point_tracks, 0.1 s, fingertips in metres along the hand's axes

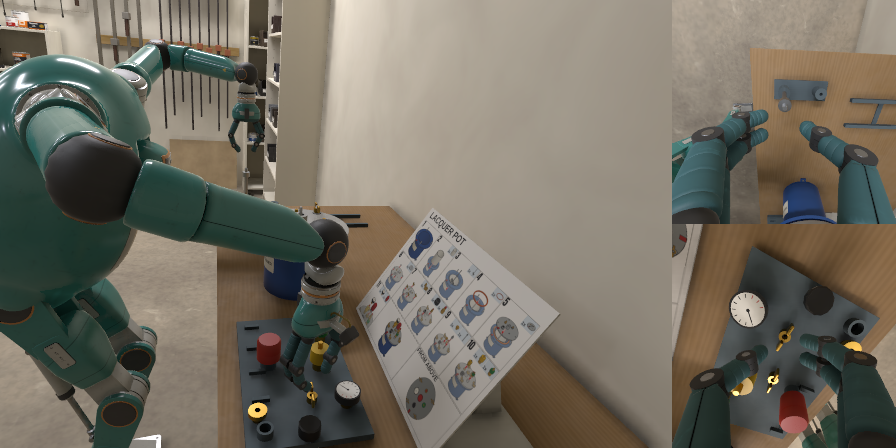R -36 246 702, -8 93 36, -72 20 -66, 35, tips 0 -27 146, 12 25 146, -12 25 147. L -304 -259 1429, -9 93 37, 97 -1 26, 34, tips 0 26 145, 12 -25 147, -12 -25 146. Base. Camera 561, 9 -93 -37
0: (318.0, 309.4, 0.659)
1: (325.5, 364.2, 0.720)
2: (300.6, 378.4, 0.684)
3 thumb: (0.000, -0.027, 0.146)
4 index: (0.012, 0.025, 0.146)
5 middle: (-0.012, 0.025, 0.147)
10: (245.2, 110.0, 1.385)
11: (253.1, 146.6, 1.436)
12: (236.8, 146.1, 1.422)
13 thumb: (0.000, 0.026, 0.145)
14 index: (0.012, -0.025, 0.147)
15 middle: (-0.012, -0.025, 0.146)
base: (0.000, 0.000, 0.000)

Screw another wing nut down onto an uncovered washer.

0: (318.4, 318.5, 0.664)
1: (325.2, 371.9, 0.726)
2: (300.5, 386.4, 0.690)
4 index: (0.012, 0.026, 0.146)
5 middle: (-0.012, 0.025, 0.146)
13 thumb: (0.000, 0.026, 0.146)
14 index: (0.012, -0.025, 0.146)
